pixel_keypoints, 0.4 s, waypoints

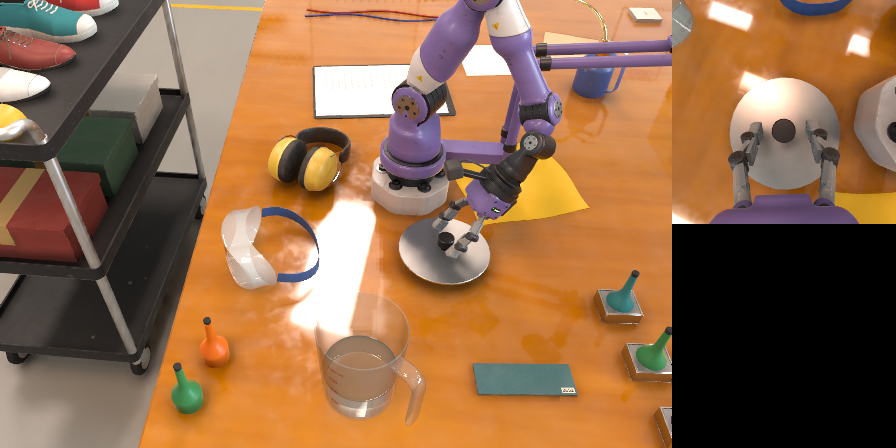R 184 22 986, -56 67 49, -22 -69 69, 52. Camera 762, 0 -71 -70

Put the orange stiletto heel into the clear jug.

R656402442612509443596463446
